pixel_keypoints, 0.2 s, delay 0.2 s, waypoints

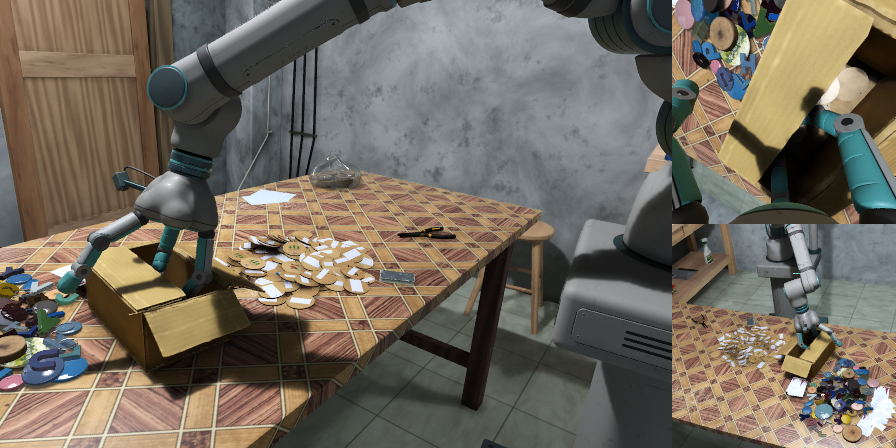R -264 101 715, -29 95 9, 66 13 74, 102, tips 0 -122 167, 30 8 178, -29 6 177. Camera 412, 7 -94 -33

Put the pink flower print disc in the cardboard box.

R333514499272628502340632488t500499500i479497490m521498491
